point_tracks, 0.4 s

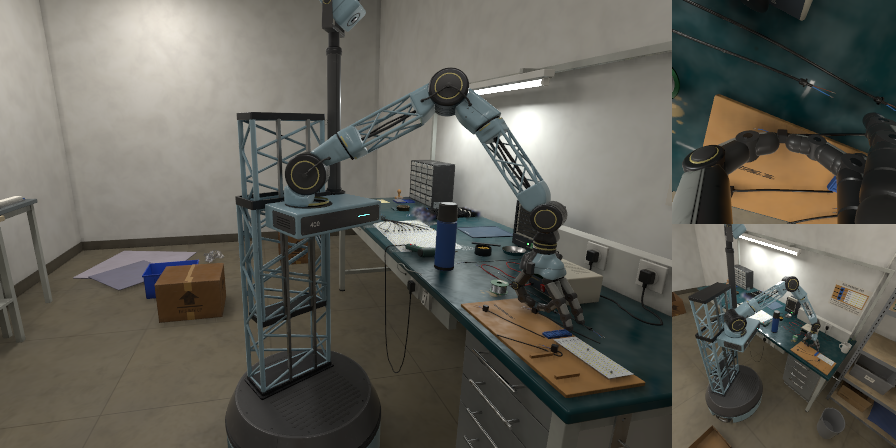R 595 248 1132, 1 97 25, 53 21 -82, 7, tips 0 -18 158, 30 108 170, 0 12 160, -30 108 169. Base. Camera 548, 0 -97 -25
0: (540.5, 268.6, 1.102)
1: (531.0, 304.8, 1.143)
2: (539.7, 308.3, 1.121)
3: (0.000, -0.018, 0.158)
4: (0.030, 0.108, 0.170)
5: (0.000, 0.012, 0.160)
6: (-0.030, 0.108, 0.169)
base: (0.000, 0.000, 0.000)

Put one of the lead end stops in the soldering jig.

0: (541.2, 263.3, 1.097)
1: (532.7, 300.3, 1.135)
2: (539.2, 302.9, 1.119)
3: (0.000, -0.009, 0.153)
4: (0.030, 0.107, 0.170)
5: (0.000, -0.001, 0.152)
6: (-0.030, 0.109, 0.169)
